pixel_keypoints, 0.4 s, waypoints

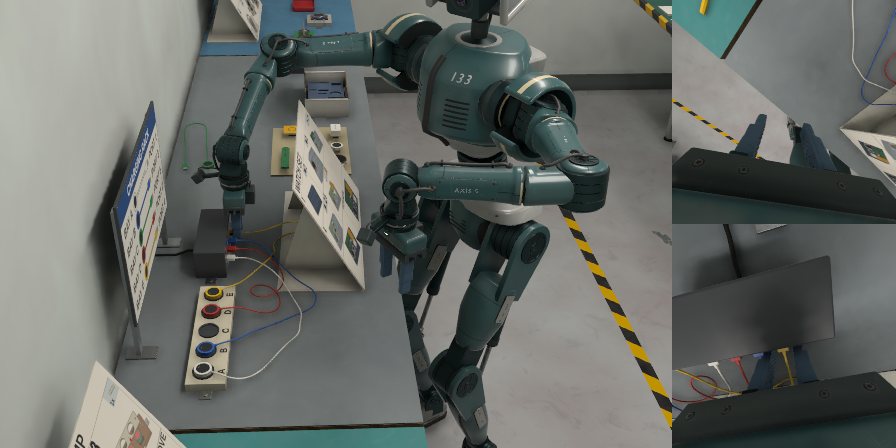R -231 12 1872, -1 84 55, -4 -55 83, 24. L 109 100 1479, -1 83 55, -52 -47 71, 48. Base. Camera 1951, 0 -83 -56

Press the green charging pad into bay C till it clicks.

R400397487404476482404454493 L561499500547565500568594500
